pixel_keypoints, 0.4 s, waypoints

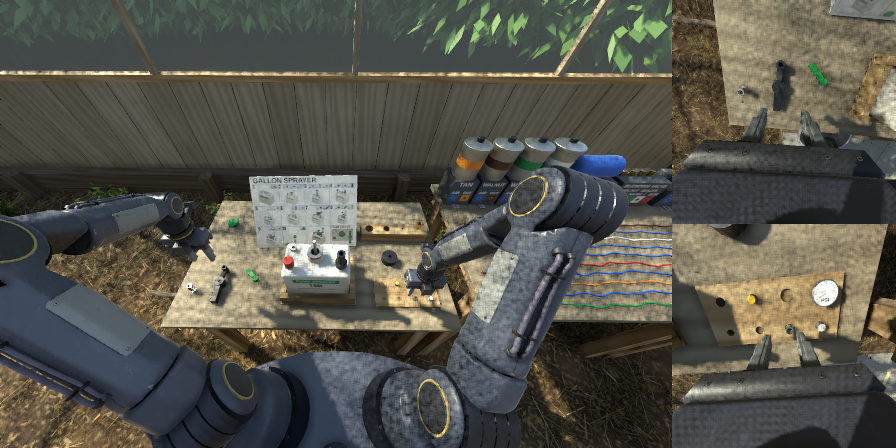R 274 233 766, 0 65 76, 100 2 -1, 36. L -421 105 709, 1 66 75, 100 -1 0, 47. Base. Head 0 49. Camera 798, 0 -66 -75

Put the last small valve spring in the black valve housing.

R591578509573603508589603507 L348512500 B500500500
